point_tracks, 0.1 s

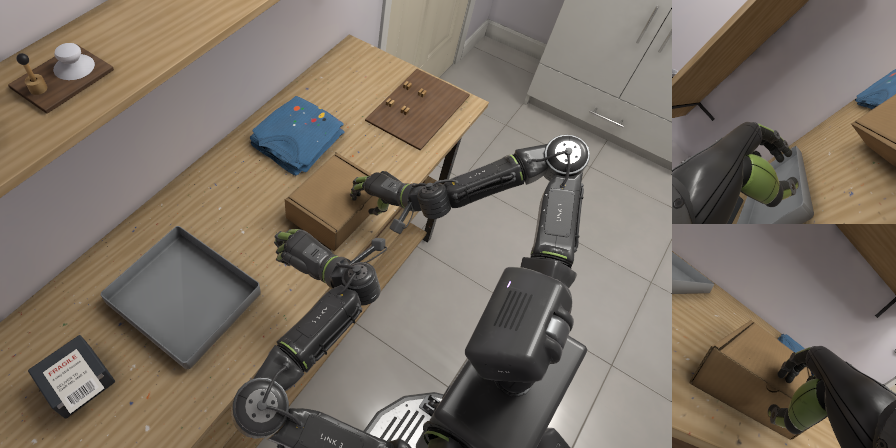R 73 -54 1420, -33 32 89, -70 -71 0, 40, tips 16 20 124, 23 75 125, 6 75 124, -10 41 63, -21 39 57. L -98 62 1225, -46 18 87, 64 75 18, 29, tips 15 -24 124, 24 -69 126, 6 -69 126, -10 -40 66, -21 -39 59. Base. Camera 2015, 3 -57 -82
0: (382.9, 183.6, 1.314)
1: (372.0, 210.2, 1.420)
2: (355.3, 193.4, 1.420)
3: (0.016, 0.020, 0.124)
4: (0.023, 0.075, 0.125)
5: (0.006, 0.075, 0.124)
6: (-0.010, 0.041, 0.063)
7: (-0.021, 0.039, 0.057)
10: (313.6, 242.9, 1.121)
11: (297.5, 259.6, 1.229)
12: (282.9, 242.9, 1.221)
13: (0.015, -0.024, 0.124)
14: (0.024, -0.069, 0.126)
15: (0.006, -0.069, 0.126)
16: (-0.010, -0.040, 0.066)
17: (-0.021, -0.039, 0.059)
base: (0.000, 0.000, 0.000)

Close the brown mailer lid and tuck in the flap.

0: (382.5, 185.1, 1.319)
1: (371.5, 211.5, 1.425)
2: (355.2, 195.0, 1.425)
4: (0.023, 0.074, 0.125)
5: (0.005, 0.074, 0.124)
7: (-0.021, 0.040, 0.057)
10: (313.6, 242.9, 1.121)
11: (297.6, 259.6, 1.229)
12: (282.9, 242.8, 1.221)
14: (0.024, -0.069, 0.125)
